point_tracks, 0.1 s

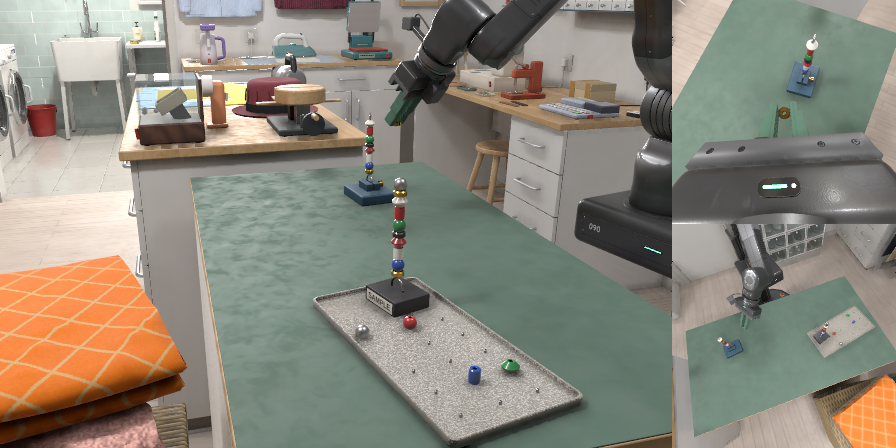R 112 -198 1177, -41 59 69, 73 -23 64, 16. Base. Camera 407, 0 -94 -34
0: (429.0, 66.6, 1.094)
1: (388.9, 117.3, 1.166)
2: (402.0, 114.9, 1.189)
base: (0.000, 0.000, 0.000)

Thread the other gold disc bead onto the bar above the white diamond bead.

0: (418.3, 59.0, 1.137)
1: (384.3, 107.6, 1.216)
2: (391.7, 106.5, 1.228)
